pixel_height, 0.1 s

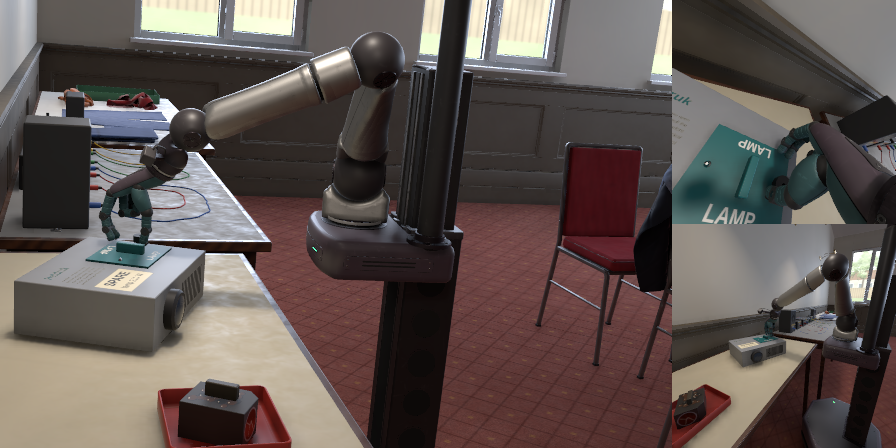R -350 418 1541, 1 100 0, -96 1 30, 47, tips 16 11 125, 24 74 125, 6 74 125, -10 40 66, -21 39 60. Camera 539, 2 23 97, 100 -9 0

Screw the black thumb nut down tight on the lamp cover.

R119232120500500500483t501518498i500501500m500500500r500500499l500500500
